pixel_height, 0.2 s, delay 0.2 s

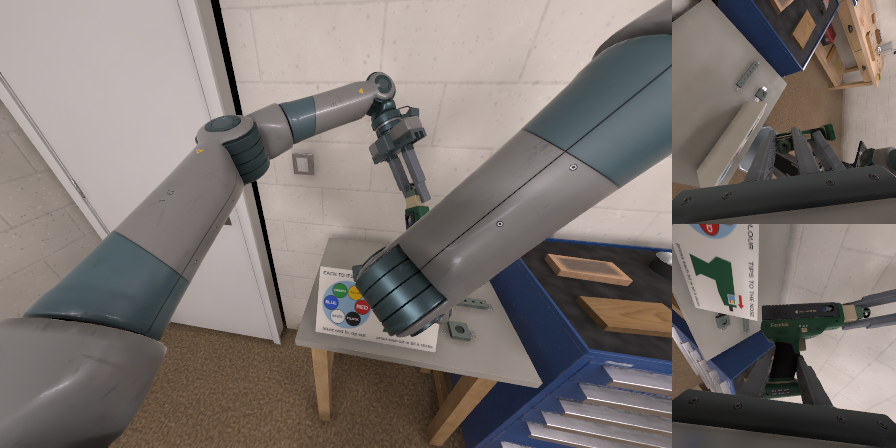R 223 287 319, 62 44 65, 5 -85 52, 42. L 190 237 467, 38 78 -50, 46 -63 -63, 28. Base. Camera 634, 0 55 84, 100 0 0

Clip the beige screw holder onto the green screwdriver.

R451250355510503503490 L419204388499501500490 B500500500
